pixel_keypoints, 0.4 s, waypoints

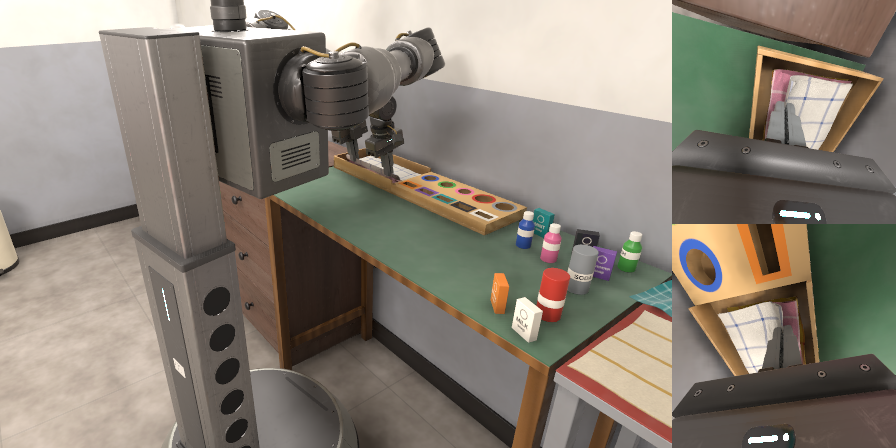R 160 -162 1451, 18 82 55, -79 46 -42, 2. L 61 -222 1573, 19 82 54, 79 -45 41, 2. Base. Camera 547, -2 -90 -44

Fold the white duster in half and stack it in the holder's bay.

R545368500550422496547424498 L510350500519400499511405496 B500500500
